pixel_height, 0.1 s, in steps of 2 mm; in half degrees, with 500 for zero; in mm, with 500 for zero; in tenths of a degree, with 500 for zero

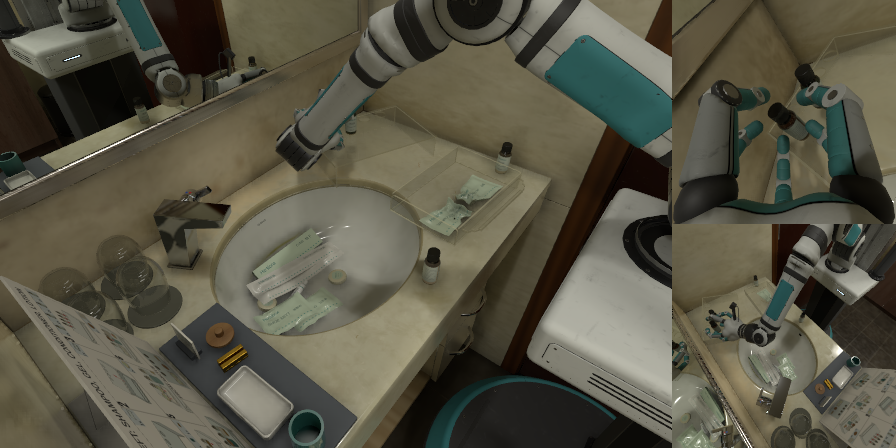R -39 498 906, 18 30 94, -4 95 -30, 60, tips 0 -38 147, 36 -11 147, 22 31 146, -23 30 147, -36 -11 146. Base. Camera 1416, -2 68 74, 100 4 0

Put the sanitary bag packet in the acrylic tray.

R326119460500500500501t500500500i500499500m500500500r500500500l500500500 B500500500
